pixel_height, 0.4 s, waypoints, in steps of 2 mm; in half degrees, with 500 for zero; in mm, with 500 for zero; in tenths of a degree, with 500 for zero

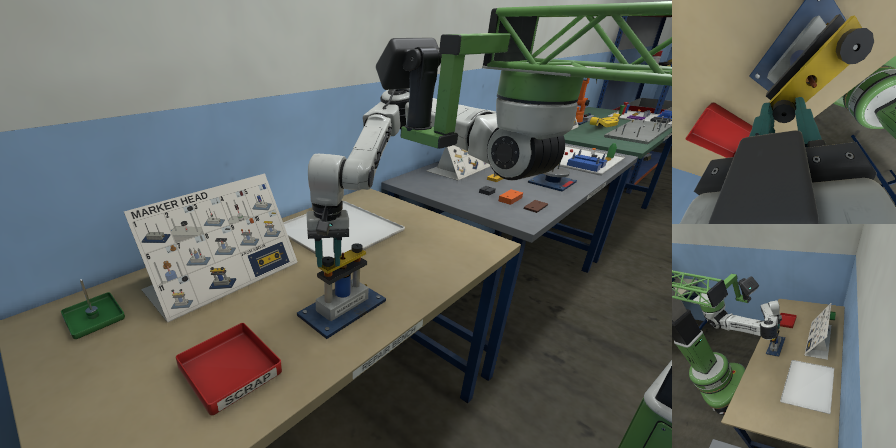R -19 508 812, 0 100 0, 100 0 9, 32. Base. Camera 1484, 0 45 89, 100 0 0

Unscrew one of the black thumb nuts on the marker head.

R327259488500488500468 B500500500
